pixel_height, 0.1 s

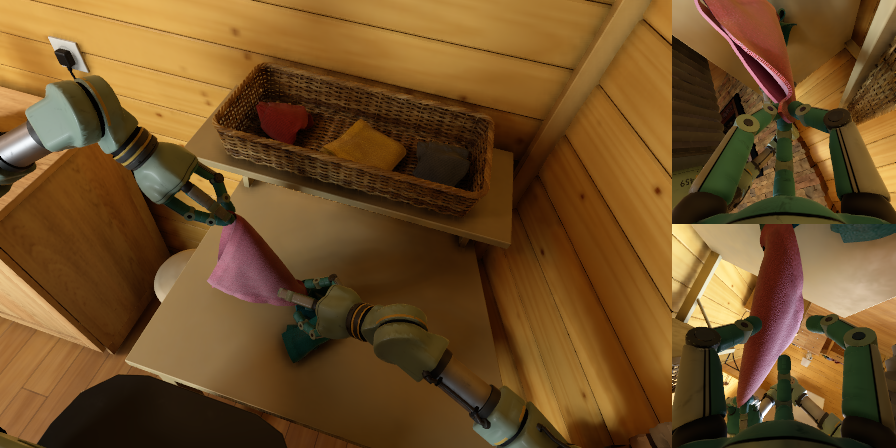R -22 685 351, -68 53 51, -58 3 -81, 56, tips 0 -36 146, 32 18 147, -31 18 146. L -148 516 410, 64 77 -7, 23 -9 97, 1, tips 0 14 147, 5 -3 149, -6 -2 149. Base. Camera 874, 6 79 61, 100 -7 0

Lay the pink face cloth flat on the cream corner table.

R297296193500500501484t500509498i488493496m511493496 L221211364498495501519t500483491i474515480m527514479 B500500500
